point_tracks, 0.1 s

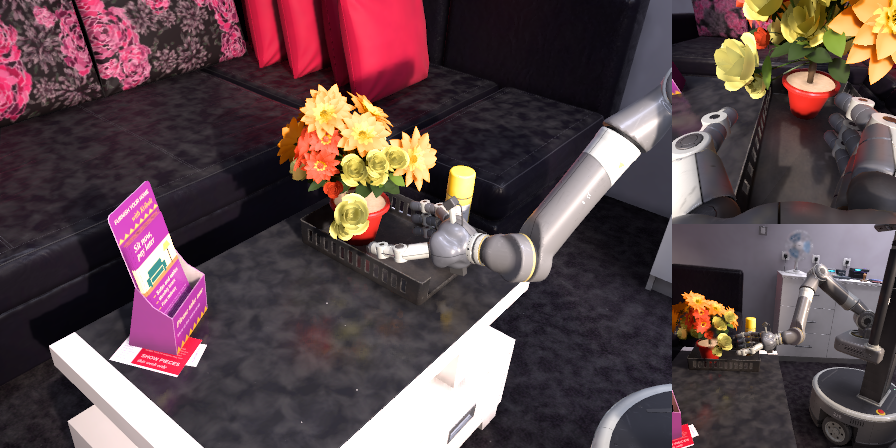R 133 19 1358, -75 -15 65, 65 -40 65, 128, tips 0 -76 176, 30 75 178, 0 74 178, -30 74 178. Camera 1325, 3 -84 -54
0: (447.9, 242.0, 1.280)
1: (377.3, 247.0, 1.310)
2: (418.5, 218.3, 1.406)
3: (0.000, -0.076, 0.176)
4: (0.030, 0.075, 0.178)
5: (0.000, 0.074, 0.178)
6: (-0.030, 0.074, 0.178)

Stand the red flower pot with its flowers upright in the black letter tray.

0: (449.3, 244.9, 1.244)
1: (377.2, 249.7, 1.282)
2: (423.0, 221.7, 1.373)
5: (0.000, 0.075, 0.178)
